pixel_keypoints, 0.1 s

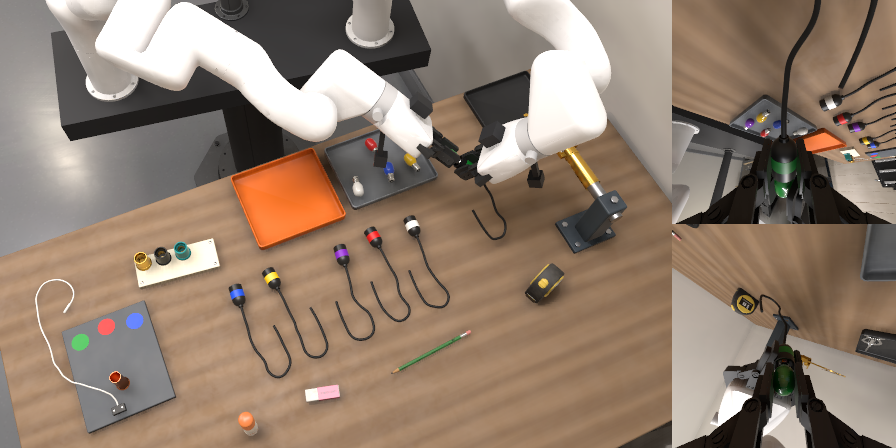R 206 -138 1228, 79 50 34, 7 -63 77, 21. L 257 -113 1235, -52 21 83, -35 83 -43, 25. Camera 1195, 2 -45 -90

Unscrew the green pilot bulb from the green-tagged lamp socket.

R559336500607397501606382497 L680381500632416504634405496
